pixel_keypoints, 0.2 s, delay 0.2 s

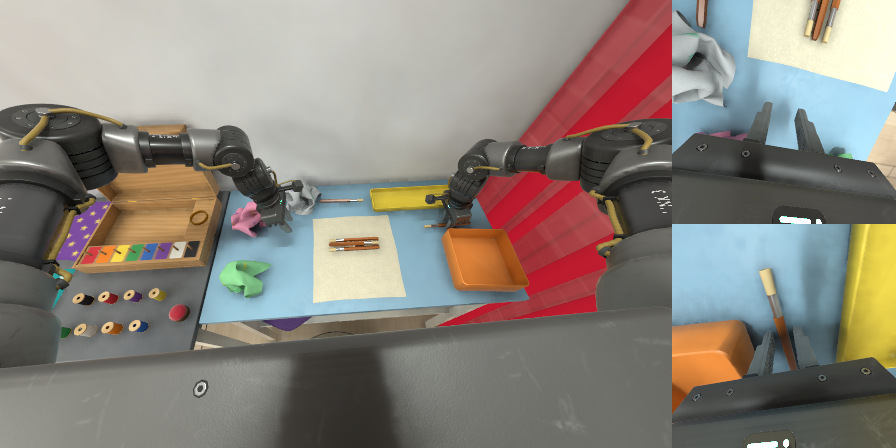R 396 -4 797, 14 53 84, -10 -83 55, 27. L -149 -1 699, 22 52 82, 6 84 -55, 33. Base. Head -5 57. Camera 687, 0 -54 -84

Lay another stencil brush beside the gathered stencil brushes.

R619467506611506506606490505 L434463500 B500500500 E501500
